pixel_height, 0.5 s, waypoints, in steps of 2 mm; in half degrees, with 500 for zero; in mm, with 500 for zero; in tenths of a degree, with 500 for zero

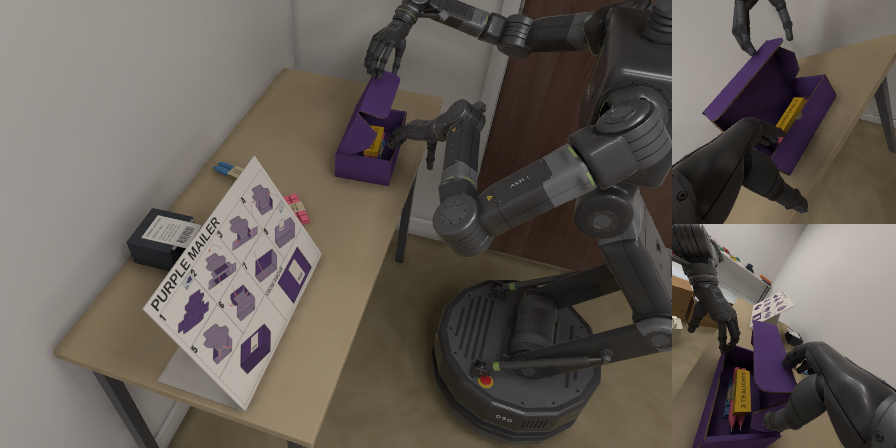R 146 775 1346, -17 93 -33, -56 -37 -74, 78, tips 15 1 125, 21 93 125, 4 96 125, -13 93 121, -27 94 108. L 214 890 1134, -12 99 9, 70 15 -70, 94, tips 15 8 124, 22 -102 126, 4 -100 126, -12 -102 122, -28 -101 104. Base. Camera 1769, 1 71 70, 100 -1 0

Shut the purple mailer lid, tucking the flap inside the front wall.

R399086478500494508496t500500500i501499500m499491501r500500500l500500500 L407154474497506495501t500500500i499500500m500498500r500500500l500501500 B500500500
